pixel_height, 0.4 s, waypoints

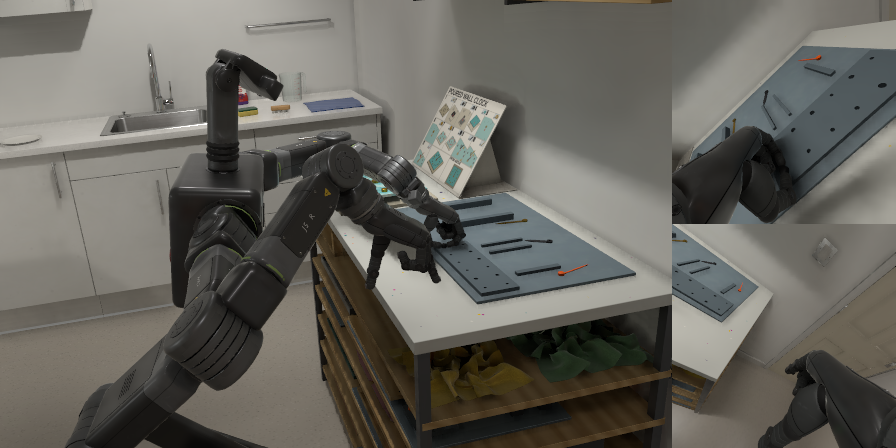R 78 460 938, 0 100 1, 100 0 9, 65, tips 15 -9 124, 15 99 126, 7 44 74, -10 40 66, -21 39 60. L 218 632 1440, 0 100 0, -99 0 -10, 3, tips 17 -34 107, 18 -59 108, 7 -44 74, -10 -41 66, -22 -39 59. Base. Camera 645, -3 36 93, 100 7 0

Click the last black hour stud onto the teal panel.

R404278185500500500499t500500500i500504499m500500499r500500499l500500500 L443247014500500500497t501495496i501506497m500500497r500500497l501500497 B500500500
